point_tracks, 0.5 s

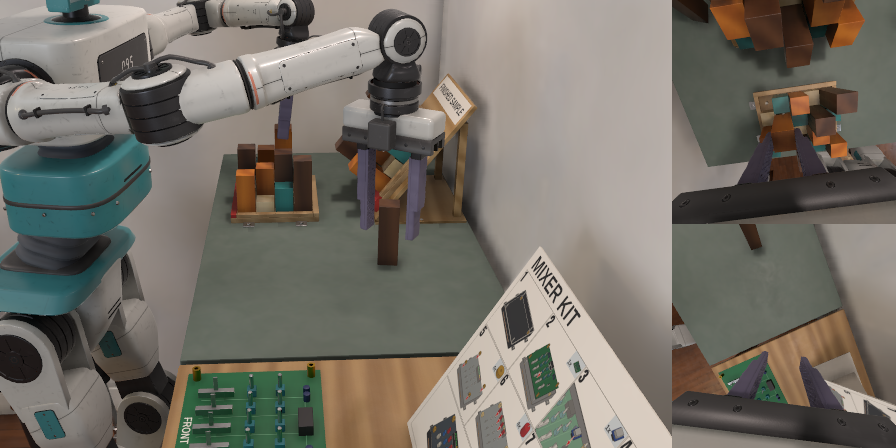R 75 0 1070, -1 91 42, 87 21 -44, 58. L -117 -208 1699, -13 91 40, 7 42 -91, 37. Camera 675, 1 -91 -42
0: (391.7, 141.1, 1.020)
1: (363.7, 217.5, 1.087)
2: (414.3, 229.2, 1.052)
10: (287.9, 75.8, 1.651)
11: (282.3, 133.1, 1.673)
12: (282.1, 125.3, 1.725)

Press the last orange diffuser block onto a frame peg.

0: (391.8, 141.2, 1.020)
1: (363.7, 217.5, 1.087)
2: (414.3, 229.2, 1.052)
10: (288.2, 104.8, 1.677)
11: (282.8, 158.0, 1.716)
12: (282.8, 155.0, 1.734)
